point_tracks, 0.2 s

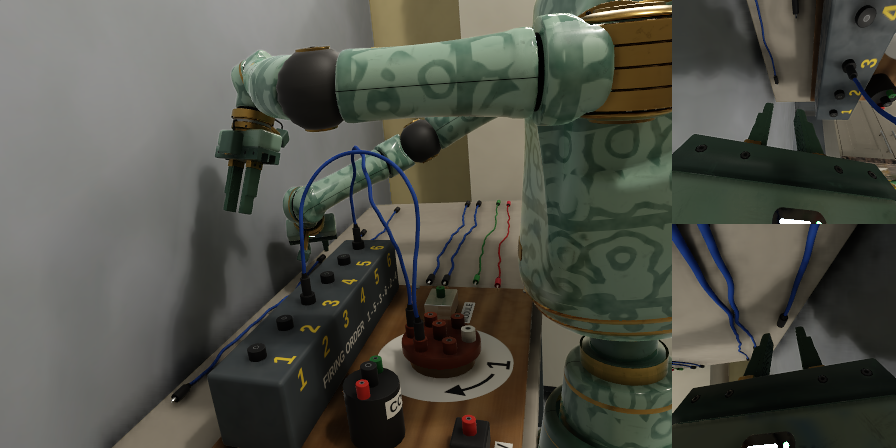R -47 57 1271, 9 47 88, -99 14 3, 33. L -159 -30 839, -17 99 -1, 74 12 -67, 30. Base. Camera 1266, -14 -95 -29
0: (309.3, 223.3, 1.166)
1: (326.6, 244.8, 1.270)
2: (305.5, 247.6, 1.272)
10: (249.6, 132.0, 0.840)
11: (246.9, 205.9, 0.822)
12: (228.1, 203.1, 0.855)
base: (0.000, 0.000, 0.000)

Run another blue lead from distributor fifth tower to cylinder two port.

0: (310.8, 225.4, 1.189)
1: (327.7, 246.3, 1.293)
2: (306.8, 249.1, 1.295)
10: (249.7, 132.0, 0.840)
11: (246.9, 205.9, 0.822)
12: (228.1, 203.1, 0.856)
